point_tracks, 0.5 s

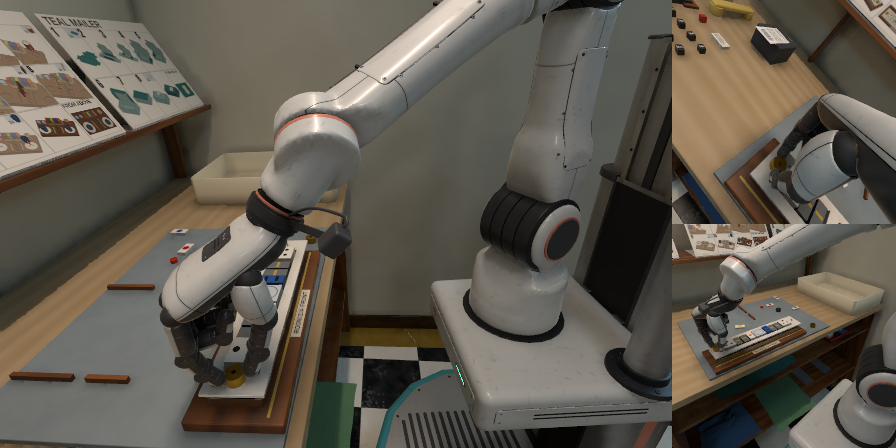R -128 178 438, 6 89 45, -96 18 -23, 6, tips 21 46 176, 22 86 178, 9 61 100, -14 57 89, -30 57 80. Base. Camera 429, -6 -89 -45
0: (210.6, 288.5, 0.384)
1: (242.4, 364.5, 0.441)
2: (220.4, 370.2, 0.435)
3: (0.021, 0.046, 0.176)
4: (0.022, 0.086, 0.178)
5: (0.009, 0.061, 0.100)
6: (-0.014, 0.057, 0.089)
7: (-0.030, 0.057, 0.080)
base: (0.000, 0.000, 0.000)

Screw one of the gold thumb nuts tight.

0: (210.3, 288.6, 0.384)
1: (239.7, 367.6, 0.437)
2: (224.1, 367.2, 0.439)
3: (0.023, 0.068, 0.168)
4: (0.026, 0.062, 0.170)
5: (0.009, 0.062, 0.092)
6: (-0.014, 0.059, 0.081)
7: (-0.030, 0.059, 0.074)
